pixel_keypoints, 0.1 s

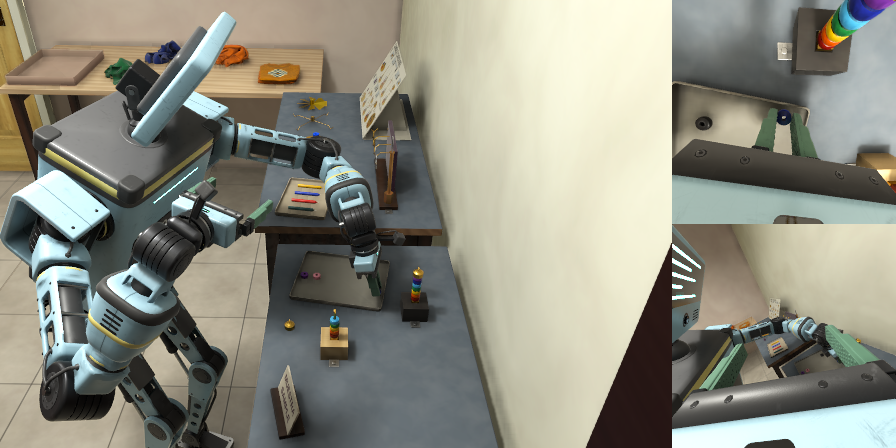R -177 -51 1052, 41 -45 79, 90 36 -26, 110. L 103 163 1486, 24 83 50, -20 55 -81, 20. Base. Camera 1014, 1 -83 -56

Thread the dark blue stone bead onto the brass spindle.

R363501500 L524528469533592474535584463 B500500500
